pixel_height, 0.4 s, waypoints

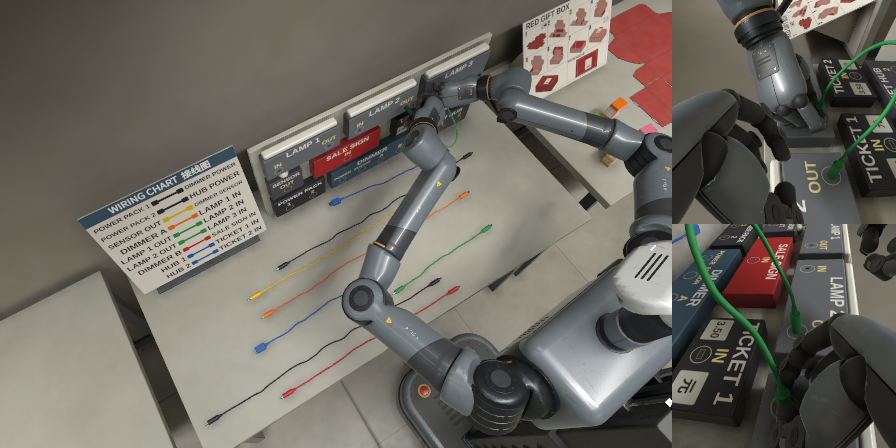R 278 1022 882, -38 64 67, -91 -12 -40, 0, tips 15 35 107, 25 56 110, 6 45 63, -14 43 56. L 202 952 766, -38 64 67, -76 20 -62, 9, tips 17 -29 107, 25 -64 109, 6 -44 75, -13 -40 67. Base. Camera 1279, 0 90 43, 100 0 0

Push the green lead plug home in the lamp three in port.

R434093258490500517500t508525484i498477481m500500500r500500500 L414112326500500500501t500500500i500500500m500500500r500500500 B500500500
